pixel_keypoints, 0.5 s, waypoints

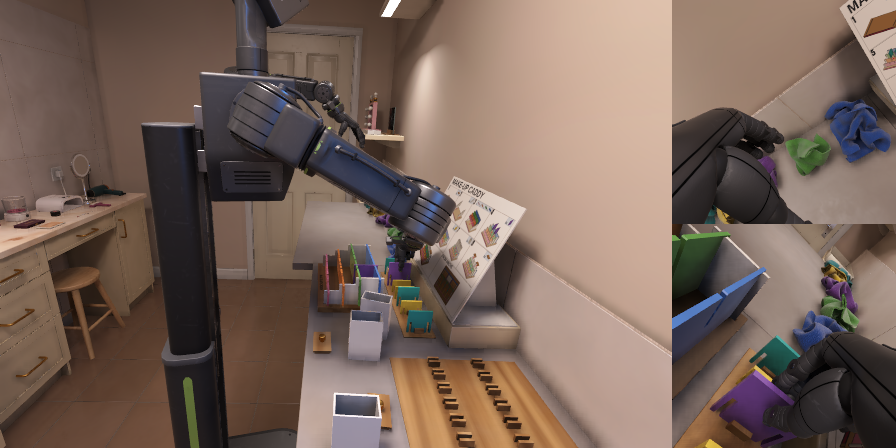R 201 134 1021, -4 92 38, -2 -38 92, 2, tips 13 31 105, 21 45 106, 5 46 106, -8 34 55, -18 33 50. L 49 -290 1190, -5 95 30, -97 3 -23, 81, tips 13 10 103, 18 -89 104, 3 -89 105, -11 -90 102, -24 -88 86. Base. Camera 497, 4 -95 -30

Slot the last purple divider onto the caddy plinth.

R568503495563556500563553492t505533480i495484491m499486490r500500497l501501497 L514329500499380501525382501 B500500500
